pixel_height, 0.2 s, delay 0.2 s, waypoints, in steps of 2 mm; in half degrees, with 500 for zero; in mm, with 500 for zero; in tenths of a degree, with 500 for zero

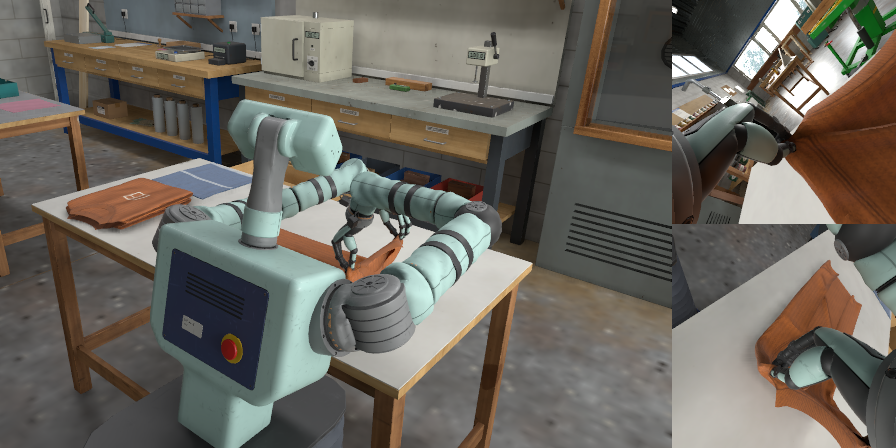R 54 643 1221, 26 94 -22, -72 34 60, 0, tips 15 35 103, 18 46 105, 7 45 105. L 186 643 1401, 28 94 -19, -78 34 52, 0, tips 14 -37 102, 17 -48 105, 4 -49 105. Base. Camera 1575, 1 40 92, 100 -3 0

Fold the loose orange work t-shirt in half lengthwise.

R349265466500501501500t504532480i497478487m497489494 L397234466501500500500t504471481i499523488m500510495 B499551500
